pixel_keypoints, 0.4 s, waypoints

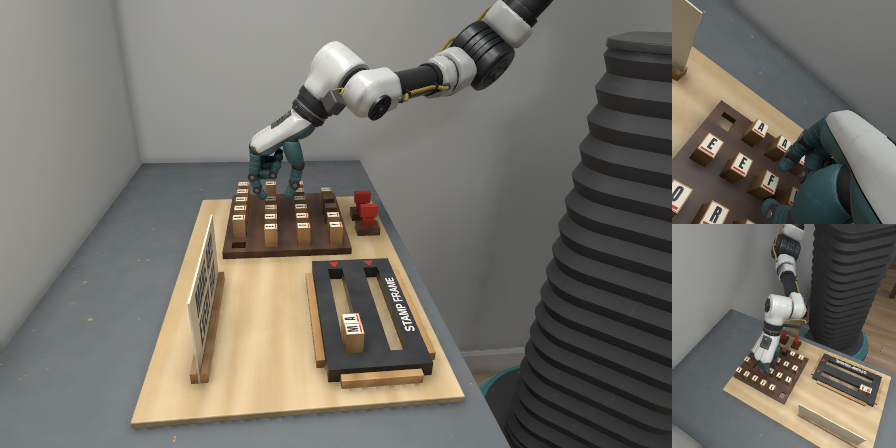R -103 -54 784, -3 89 45, -99 3 -12, 16, tips 15 25 124, 15 69 125, 6 44 74, -10 40 66, -22 40 59. Base. Camera 387, 3 -89 -45

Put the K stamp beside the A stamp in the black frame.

R431343548445442545421442545t500501500i500500500m500500500r500500499l500500500 B500500500
